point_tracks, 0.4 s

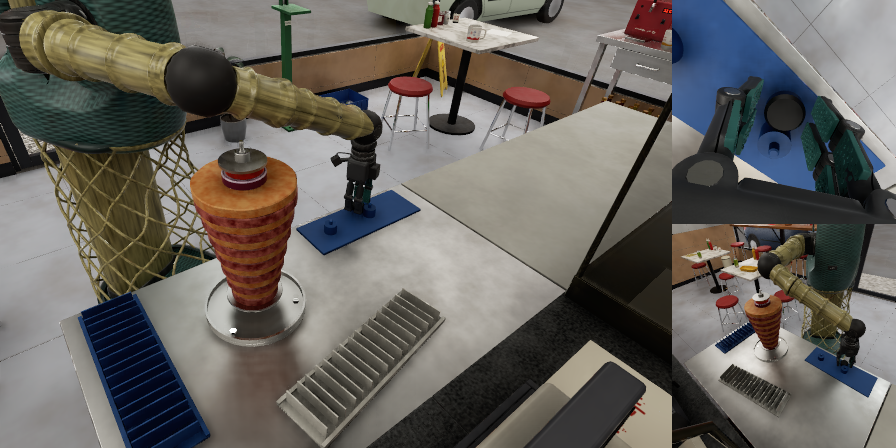R 63 -65 1251, -5 79 61, 43 -53 73, 52. Camera 744, 5 -79 -60
0: (360.6, 163.9, 1.177)
1: (351.8, 206.6, 1.224)
2: (361.6, 194.3, 1.277)

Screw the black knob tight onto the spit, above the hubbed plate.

0: (360.1, 168.0, 1.186)
1: (351.5, 210.2, 1.233)
2: (361.2, 197.8, 1.285)
